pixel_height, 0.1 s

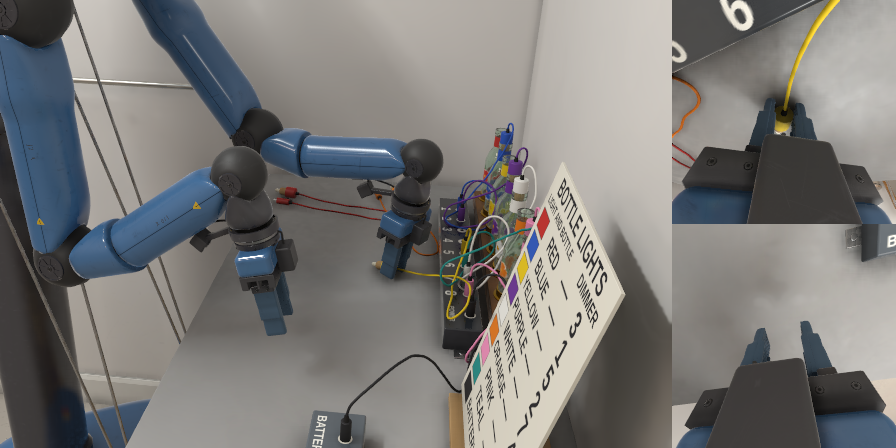R -65 583 909, 23 97 -3, -12 0 -99, 41. L 127 657 1204, -14 98 11, -62 0 -78, 23. Base. Camera 675, 1 43 90, 100 -3 0

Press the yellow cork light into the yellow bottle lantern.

R278316092 L392251047496496495477 B500500500
